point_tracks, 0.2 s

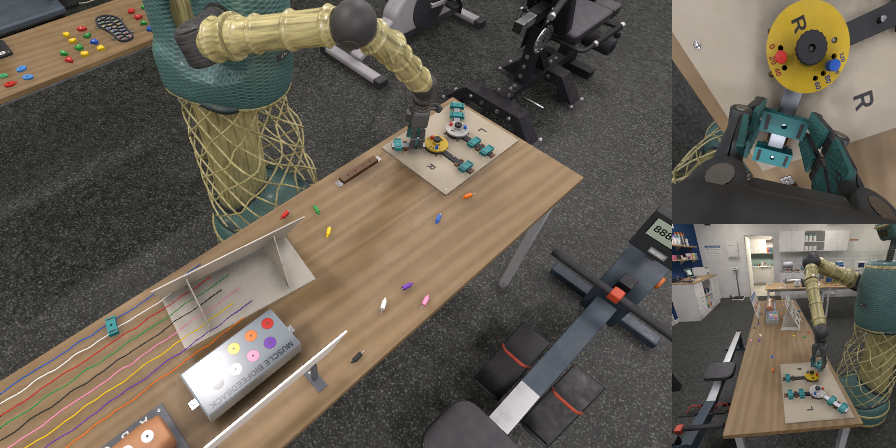R 294 -317 1734, -1 61 79, 2 79 -61, 55. Base. Camera 1232, 0 -61 -79
0: (418.7, 112.4, 1.639)
1: (412.6, 131.3, 1.757)
2: (415.1, 145.0, 1.711)
base: (0.000, 0.000, 0.000)

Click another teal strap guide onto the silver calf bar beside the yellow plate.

0: (418.3, 113.9, 1.644)
1: (412.3, 133.4, 1.759)
2: (414.5, 145.4, 1.719)
